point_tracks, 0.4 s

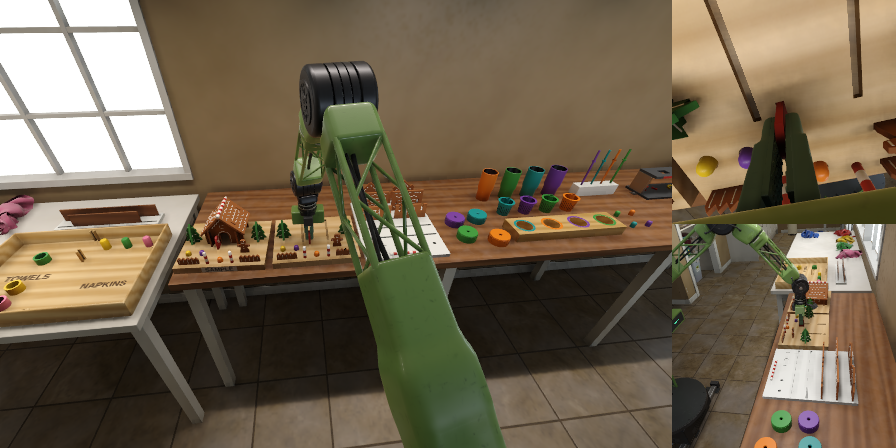R -99 56 1150, 0 80 60, 99 -6 8, 6. Base. Camera 757, 0 -80 -60
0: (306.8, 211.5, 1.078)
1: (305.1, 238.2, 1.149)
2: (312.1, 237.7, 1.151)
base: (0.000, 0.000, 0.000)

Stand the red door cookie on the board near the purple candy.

0: (306.9, 211.8, 1.078)
1: (303.0, 238.5, 1.148)
2: (314.3, 237.7, 1.152)
